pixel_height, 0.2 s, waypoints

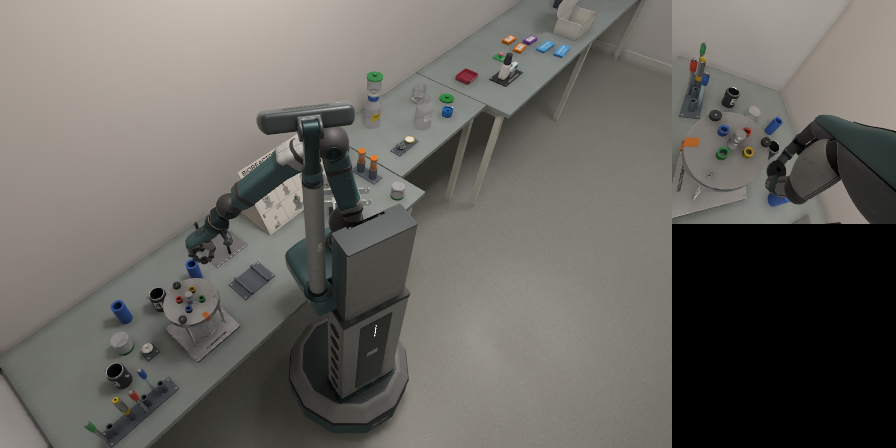R -417 1196 879, 0 100 -6, -99 0 -10, 9, tips 15 29 124, 16 62 125, 7 45 63. Base. Camera 1502, 0 76 65, 100 0 0

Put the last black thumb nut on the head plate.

R208278271499487500491t501514495i502486495m500500500
